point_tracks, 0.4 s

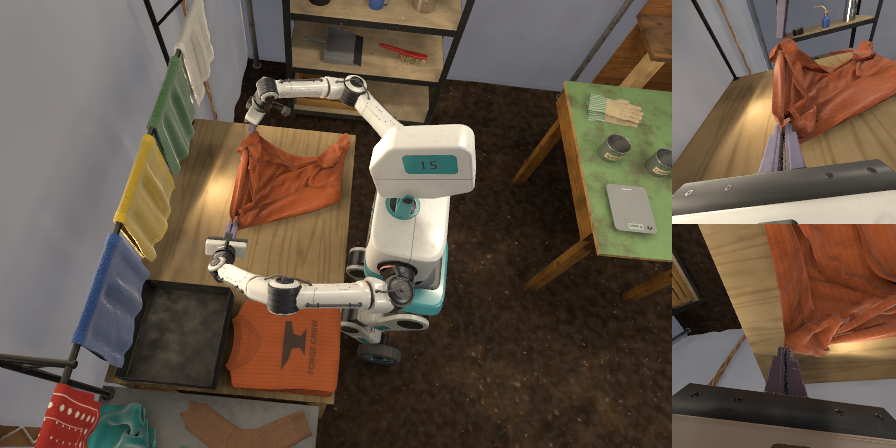R -311 -355 1660, -36 29 89, -40 81 -42, 2. L -363 -4 1585, -4 -56 83, 99 9 11, 5. Base. Camera 2304, 6 -45 -89
0: (257.6, 110.6, 1.554)
1: (252.5, 125.0, 1.665)
2: (249.7, 129.3, 1.656)
10: (227.0, 242.0, 1.485)
11: (236.0, 222.2, 1.586)
12: (228.8, 221.6, 1.584)
base: (0.000, 0.000, 0.000)

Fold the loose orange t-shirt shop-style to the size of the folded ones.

0: (257.9, 109.5, 1.555)
1: (252.9, 123.4, 1.667)
2: (250.2, 127.6, 1.659)
10: (226.6, 243.0, 1.484)
11: (235.7, 223.5, 1.586)
12: (228.0, 222.8, 1.583)
